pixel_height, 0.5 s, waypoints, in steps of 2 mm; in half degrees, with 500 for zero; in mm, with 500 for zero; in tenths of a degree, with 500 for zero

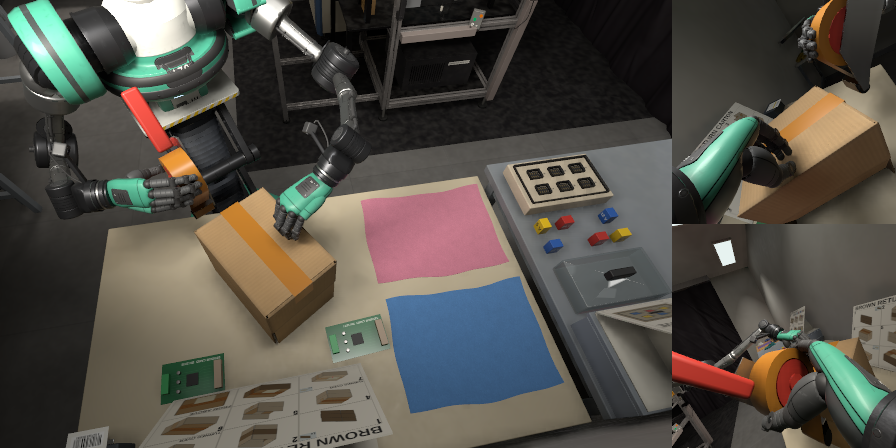R -333 632 503, 68 29 67, 73 -35 -59, 96, tips 15 -6 124, 21 111 120, 4 112 124, -13 108 121, -29 107 101. L -98 702 417, -22 96 -18, 74 28 61, 9, tips 17 -36 124, 21 -59 125, 4 -59 126, -12 -61 121, -27 -63 109. Base. Camera 1711, 0 86 51, 100 0 0

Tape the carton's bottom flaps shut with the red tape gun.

R156174544483494511491t499529501i499490503m503478502r501493502l500500500 L290220509501500500491t498492497i500505499m500504499r500508500l499508500 B500500500
